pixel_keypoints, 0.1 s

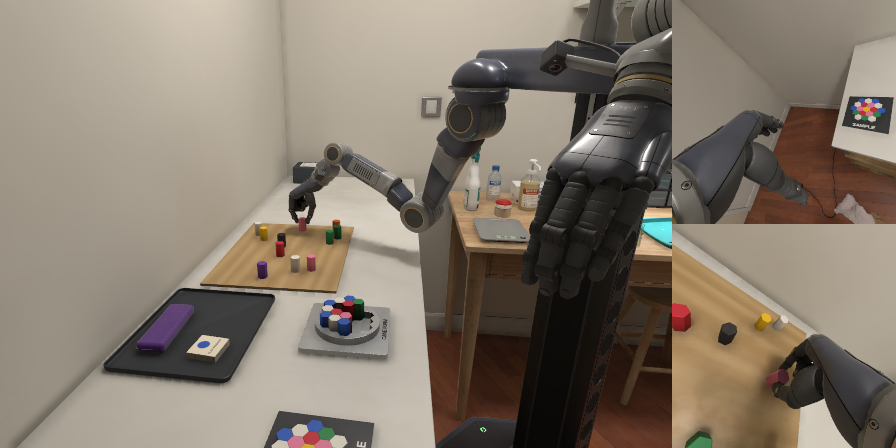R -104 -14 1395, 1 94 34, -96 -8 25, 8, tips 15 31 124, 16 63 125, 7 44 71, -10 40 63, -21 39 56. L 214 28 408, 1 94 34, 79 -22 58, 96, tips 15 12 123, 21 -106 124, 4 -106 125, -13 -107 122, -28 -104 102. Base. Camera 522, -1 -94 -34

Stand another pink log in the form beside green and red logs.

R464421489469477491463477489t501510497i501489497m500500498r500500497l500501498 L757345500761522500699572500 B500500500
